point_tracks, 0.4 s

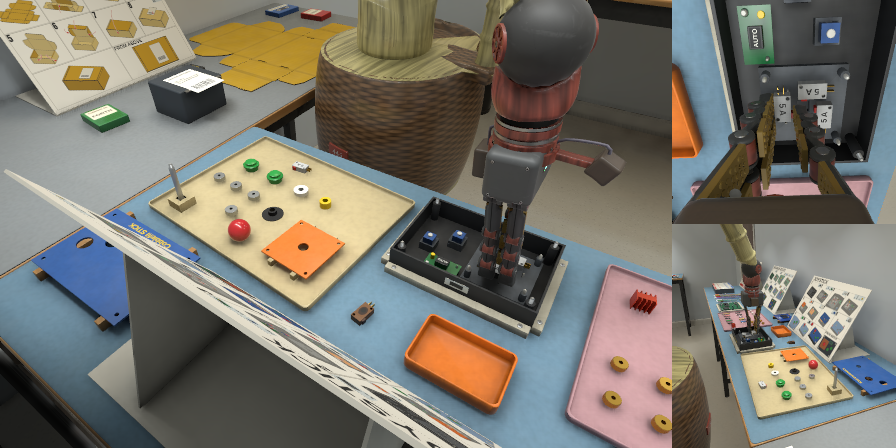R 217 49 555, 10 78 61, 57 -56 61, 17. Camera 457, -1 -75 -66
0: (514.9, 183.6, 0.481)
1: (495.8, 269.5, 0.544)
2: (505.2, 252.1, 0.567)

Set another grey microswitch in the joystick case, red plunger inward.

0: (513.2, 188.4, 0.486)
1: (495.5, 271.1, 0.551)
2: (502.9, 257.3, 0.569)
